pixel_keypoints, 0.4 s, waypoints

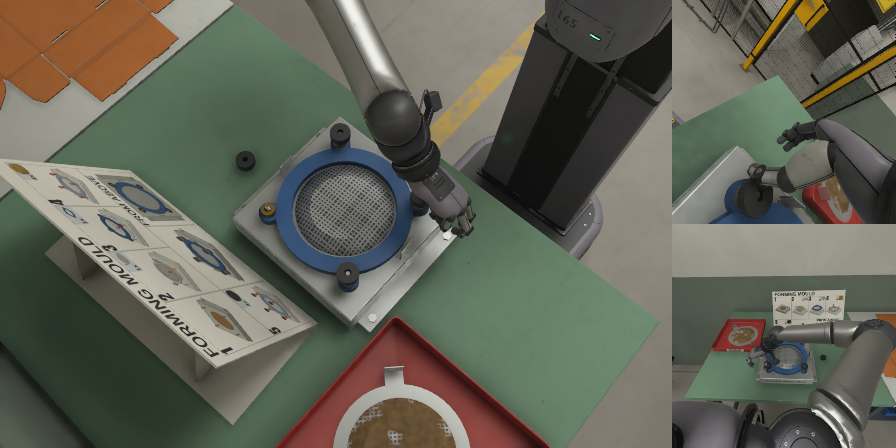R 159 -15 977, 3 38 92, 73 62 -28, 45, tips 30 12 103, 20 69 106, 5 69 105, -9 34 55. Base. Camera 991, -3 -39 -92

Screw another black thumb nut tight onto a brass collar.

R593402515568439513604480512t478499500i500501500m500500500r500500500 B500500500
